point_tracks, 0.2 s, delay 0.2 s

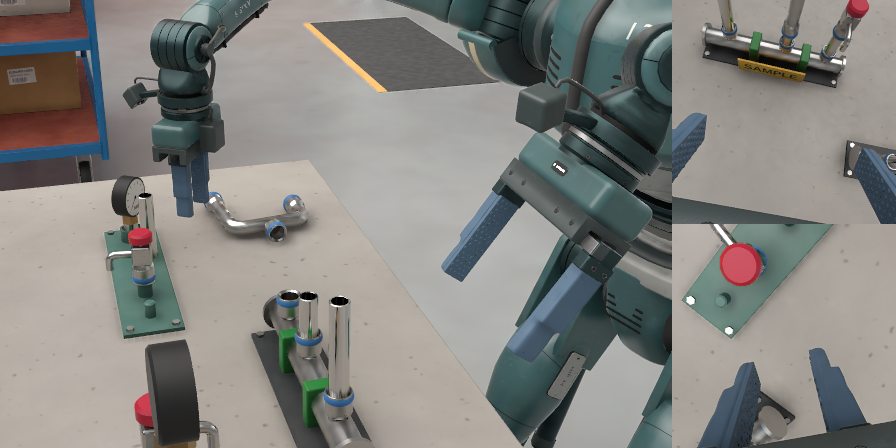R -190 -31 1269, 0 91 42, 30 -41 86, 38. L 115 56 709, -58 79 19, -28 -41 87, 110. Base. Camera 669, 1 -90 -43
0: (185.6, 113.2, 1.218)
1: (182.4, 208.1, 1.244)
2: (201.3, 191.4, 1.294)
10: (592.6, 167.9, 0.686)
11: (456.4, 259.4, 0.765)
12: (531.4, 344.3, 0.653)
base: (0.000, 0.000, 0.000)

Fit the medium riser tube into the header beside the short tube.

0: (149.3, 98.7, 1.294)
1: (147.7, 188.4, 1.321)
2: (165.1, 172.8, 1.371)
10: (592.5, 168.7, 0.686)
11: (456.4, 260.1, 0.765)
12: (531.4, 345.1, 0.653)
